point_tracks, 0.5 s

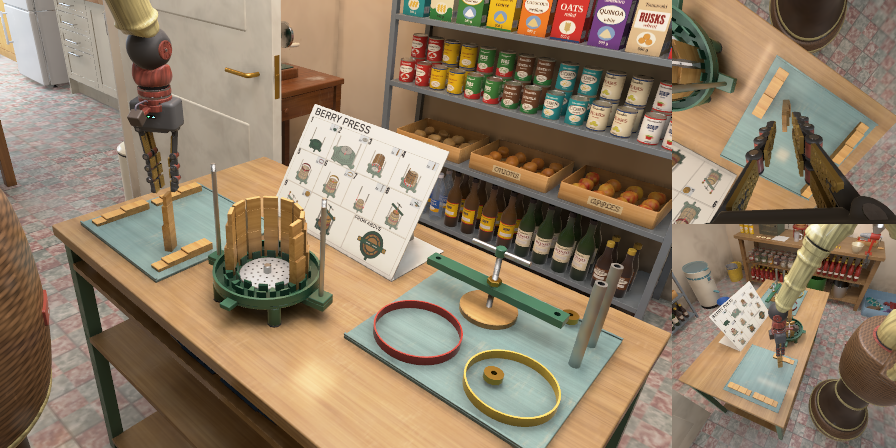R -364 -91 1169, -4 87 49, -99 -10 10, 24. Base. Camera 678, 4 -87 -48
0: (158.0, 126.3, 1.111)
1: (174.5, 181.2, 1.167)
2: (154.7, 179.3, 1.172)
base: (0.000, 0.000, 0.000)

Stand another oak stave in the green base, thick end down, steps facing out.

0: (158.2, 126.5, 1.110)
1: (174.7, 181.5, 1.166)
2: (154.9, 179.5, 1.170)
